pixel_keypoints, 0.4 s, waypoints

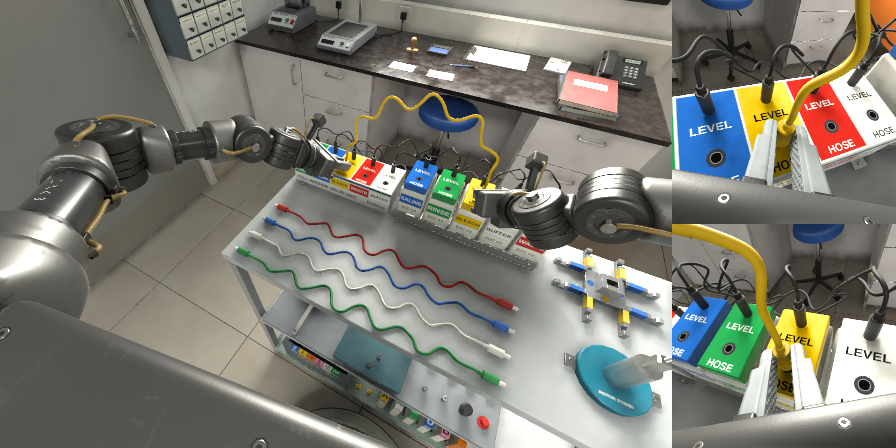R 325 -65 657, 2 -27 96, 100 2 -1, 14. L 21 -162 801, 67 1 74, 56 65 -52, 14. Base. Camera 613, 0 -63 -77

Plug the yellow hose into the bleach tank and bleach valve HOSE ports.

R671476524637461522647462522 L475401517509418521505412512 B500500500
